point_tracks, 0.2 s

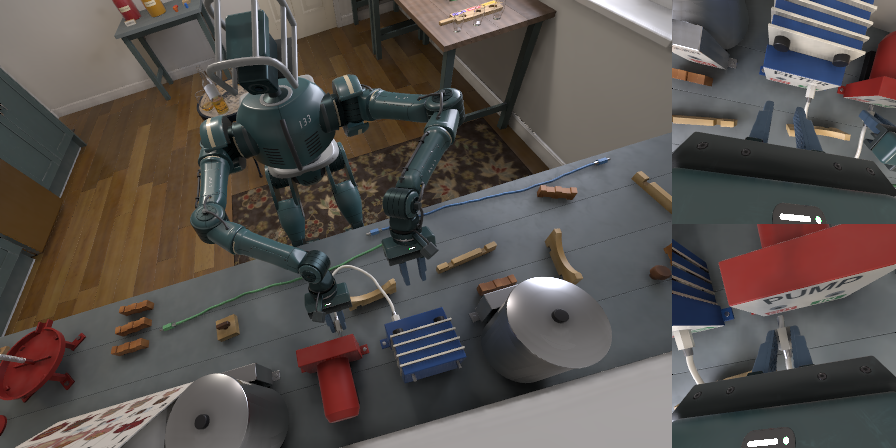R 5 273 807, 26 83 49, -96 29 3, 19. L 190 129 729, 27 83 50, -95 30 2, 29. Base. Camera 880, -19 -55 -82
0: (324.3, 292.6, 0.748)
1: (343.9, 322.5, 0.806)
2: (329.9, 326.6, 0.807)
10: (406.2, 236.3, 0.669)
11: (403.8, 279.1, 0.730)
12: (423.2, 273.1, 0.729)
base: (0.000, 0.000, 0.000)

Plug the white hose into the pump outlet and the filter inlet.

0: (324.9, 294.0, 0.752)
1: (340.9, 324.6, 0.811)
2: (333.8, 326.7, 0.811)
10: (406.9, 235.0, 0.668)
11: (404.4, 277.9, 0.729)
12: (423.9, 271.9, 0.728)
